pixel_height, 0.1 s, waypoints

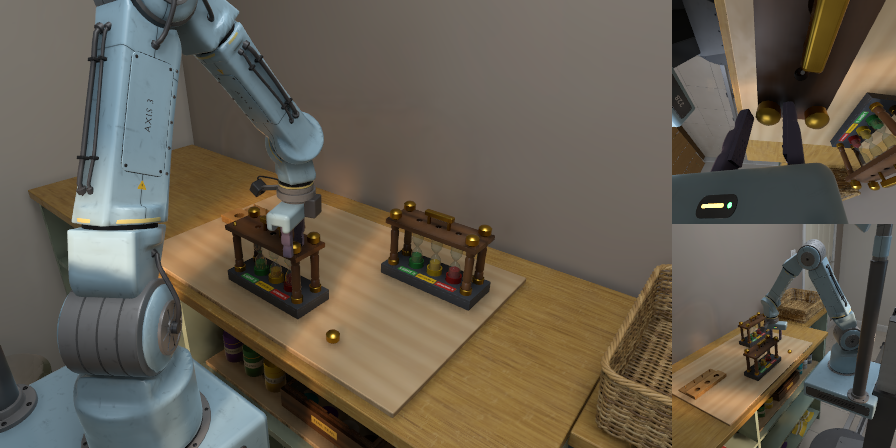R -74 448 818, -1 100 0, 37 0 93, 36. Base. Camera 614, 0 45 89, 100 1 0

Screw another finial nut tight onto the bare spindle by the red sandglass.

R291239166500420500500 B500500500
